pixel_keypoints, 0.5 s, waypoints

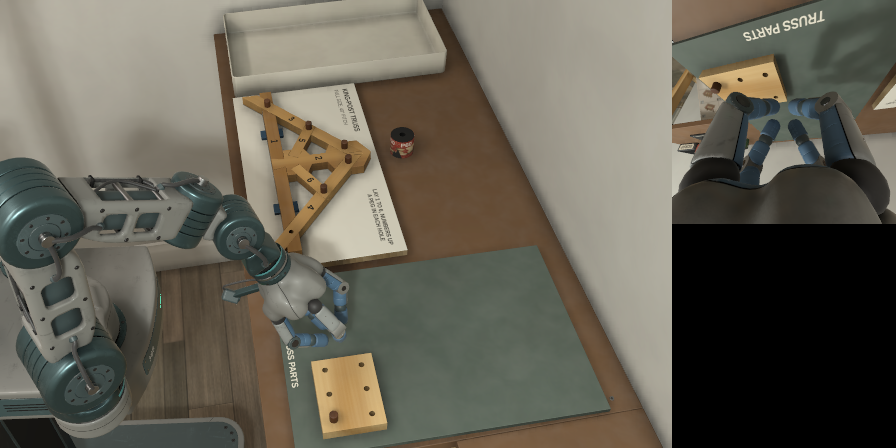R -10 162 1228, 49 61 63, 66 -73 19, 24, tips 0 -21 158, 21 0 157, 0 22 158, -21 0 157. Base. Camera 1115, -2 -68 -73

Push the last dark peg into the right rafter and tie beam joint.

R492694434484776443508747454t500500500i500500501m500500500r500500500
